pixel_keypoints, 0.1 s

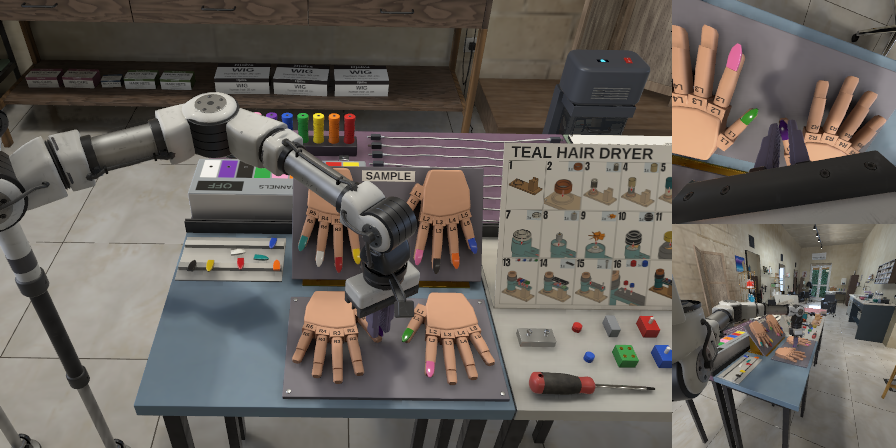R 72 172 983, -1 77 64, -87 32 -39, 13. Base. Camera 1665, 2 -77 -64

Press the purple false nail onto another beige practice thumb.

R546577502547649499536656504 B500500500
